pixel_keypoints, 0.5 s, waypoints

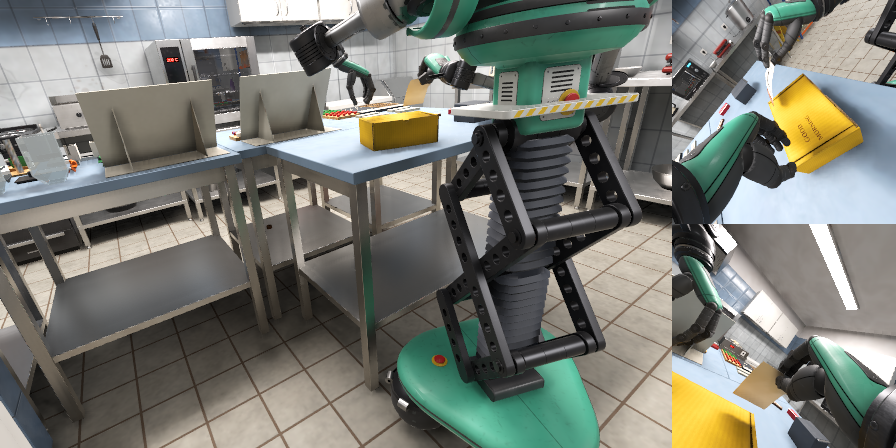R 283 -470 1146, -13 15 98, -21 -97 12, 0, tips 15 44 123, 20 55 125, 4 54 125, -12 49 120, -28 52 109. L 86 -419 1192, 10 91 41, -97 17 -14, 26, tips 15 -27 124, 21 -67 125, 4 -67 125, -13 -68 122, -28 -70 109. Base. Camera 1117, -9 -91 -40

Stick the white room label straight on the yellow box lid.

R577260500566300499563288500t501509496i500494498m501497499r500501500l500500500 L521258500517316500532314501t500500500i500500500m500500500r500500500l500500500 B500500500
